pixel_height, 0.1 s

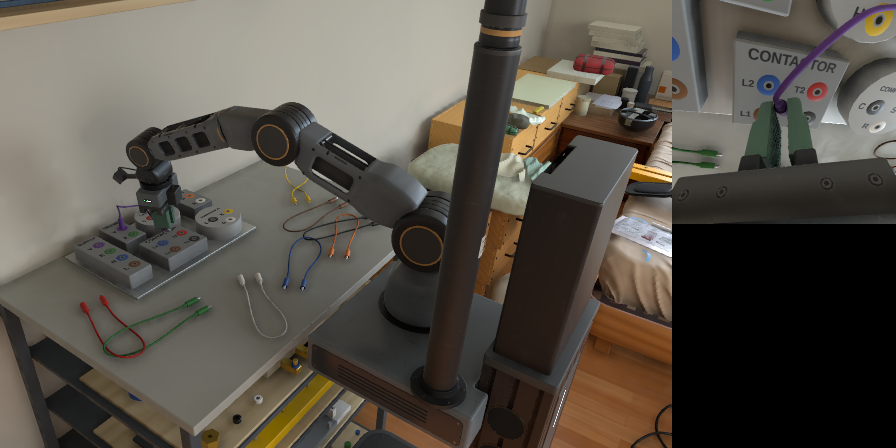R -370 667 1136, 2 99 13, 19 -13 97, 11. Base. Camera 772, 2 50 86, 100 -4 0

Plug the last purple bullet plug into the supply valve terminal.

R132219108502508535489 B500500500
